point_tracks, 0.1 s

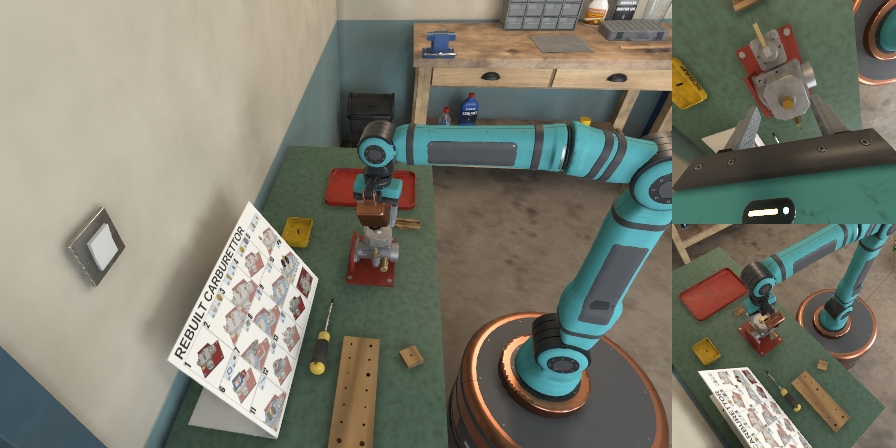R 106 -14 1073, 5 74 68, 95 17 -25, 70. Camera 871, -4 -75 -66
0: (376.9, 180.4, 0.992)
1: (359.1, 214.9, 1.084)
2: (393.1, 220.7, 1.062)

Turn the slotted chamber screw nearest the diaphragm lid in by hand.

0: (371.2, 179.7, 0.998)
1: (360.2, 209.0, 1.105)
2: (385.4, 223.6, 1.056)
